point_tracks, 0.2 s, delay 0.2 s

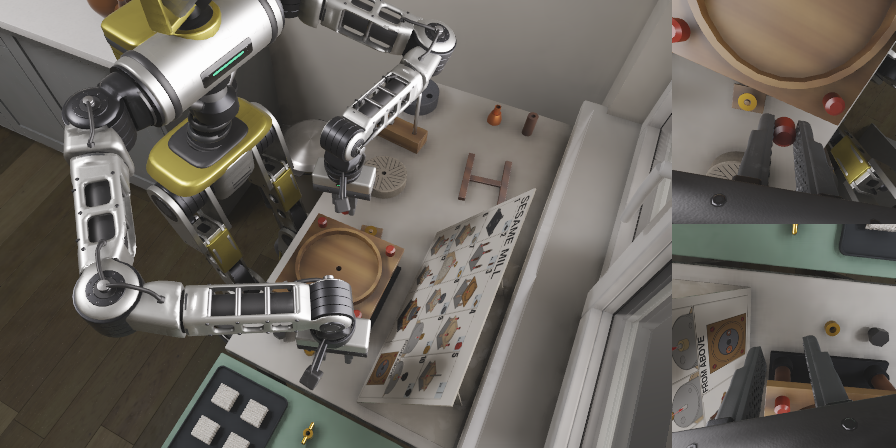R 0 223 901, 3 53 84, -99 -10 11, 33. L 19 -34 1064, 4 53 85, -96 -20 17, 18. Base. Camera 1033, -3 -53 -85
0: (332.1, 327.7, 0.800)
1: (350.1, 355.3, 0.898)
2: (319.6, 351.3, 0.904)
10: (342.9, 170.0, 0.962)
11: (335.3, 204.4, 1.067)
12: (353.4, 208.1, 1.061)
base: (0.000, 0.000, 0.000)

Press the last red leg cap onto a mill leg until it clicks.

0: (332.1, 327.7, 0.799)
1: (350.1, 355.2, 0.898)
2: (319.6, 351.3, 0.904)
10: (307.9, 202.3, 0.918)
11: (308.0, 235.2, 1.022)
12: (317.1, 239.5, 1.016)
